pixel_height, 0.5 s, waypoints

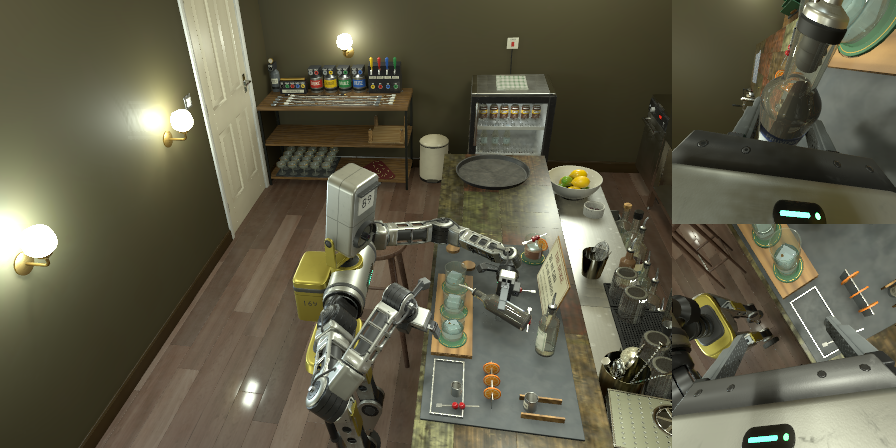R 137 1027 1063, 27 87 42, 84 0 -54, 110. L 410 1129 1211, -36 30 -88, 4 95 31, 54. Base. Camera 1249, -4 54 84, 100 8 0

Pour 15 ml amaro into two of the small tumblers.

R415326223 L500300161472501469490 B500500500
